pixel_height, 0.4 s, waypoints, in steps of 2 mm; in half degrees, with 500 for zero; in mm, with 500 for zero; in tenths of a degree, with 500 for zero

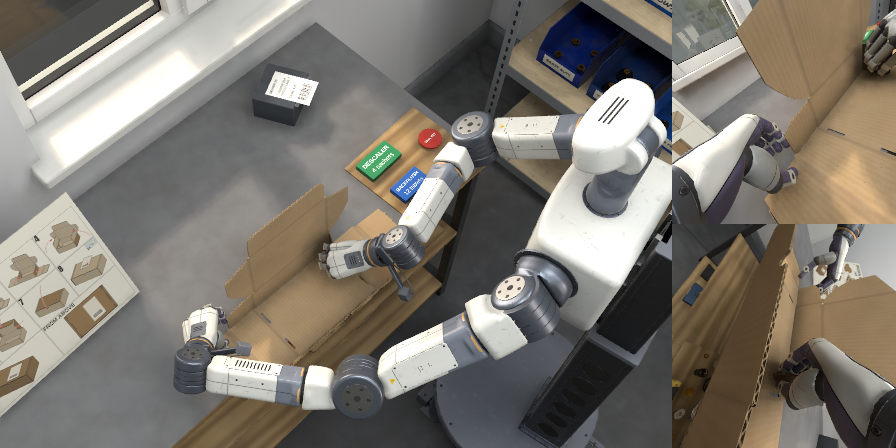R 25 1718 873, -22 83 51, -92 -1 -38, 0, tips 15 43 121, 22 54 124, 4 54 123, -12 54 120, -27 53 109. L -222 1710 702, 21 95 23, 23 18 -96, 32, tips 15 -24 124, 21 -71 126, 4 -72 125, -12 -71 122, -28 -72 109. Base. Camera 2538, 1 87 49, 100 -1 0

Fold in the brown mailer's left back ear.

R336265401499500496500t505530483i498482491m501492497r500498499l500500499 L244333413499504507468t502473492i499516496m500508498r500506500l500506500 B500500500
